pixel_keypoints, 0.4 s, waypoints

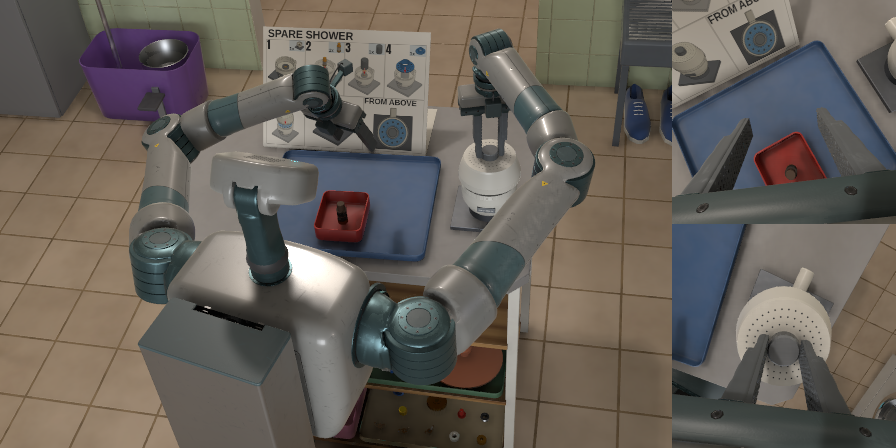R 333 -161 2055, 10 71 70, 99 -11 -4, 37. L 42 -188 2105, 35 33 88, 84 31 -45, 78. Base. Camera 1537, -11 -71 -70

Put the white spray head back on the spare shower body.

R651329504641396504662393504 L499338500536381500499364500 B500500500
